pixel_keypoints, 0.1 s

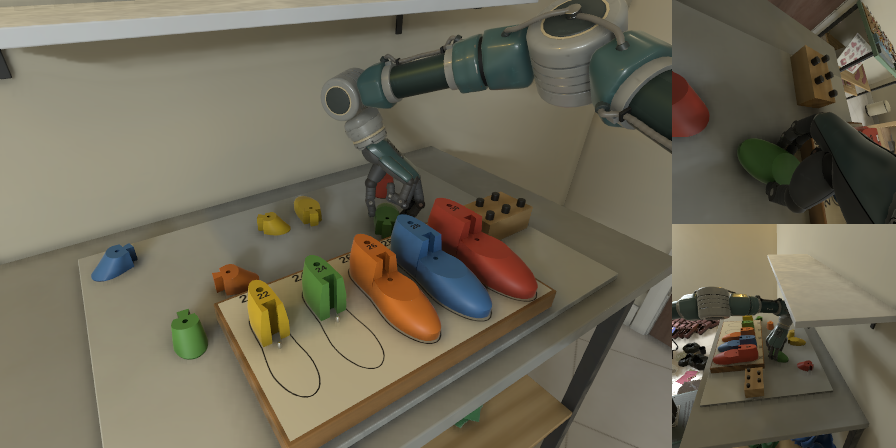R 96 -21 749, -15 91 39, 98 17 -4, 39, tips 15 19 124, 24 74 125, 6 73 125, -10 40 63, -21 39 57. Base. Camera 1226, -1 -84 -54

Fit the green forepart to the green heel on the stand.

R565383496539477495563482497t502530491i498483496m500485495r500500498l500500498 B500500500
